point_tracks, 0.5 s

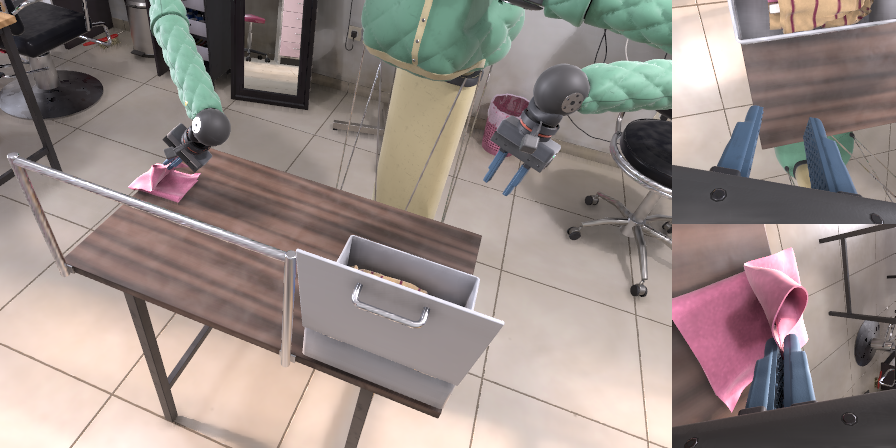R -437 -159 1282, -69 33 64, -63 -71 -32, 3. L 326 -83 974, -30 71 64, -72 -61 34, 36. Camera 1653, 10 -72 -69
0: (191.9, 142.7, 1.204)
1: (172.1, 165.7, 1.285)
2: (165.7, 159.2, 1.278)
10: (531.4, 131.8, 0.897)
11: (486.6, 173.6, 0.983)
12: (509.9, 189.7, 0.964)

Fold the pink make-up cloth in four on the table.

0: (199.1, 148.9, 1.210)
1: (177.0, 169.8, 1.289)
2: (170.4, 162.6, 1.280)
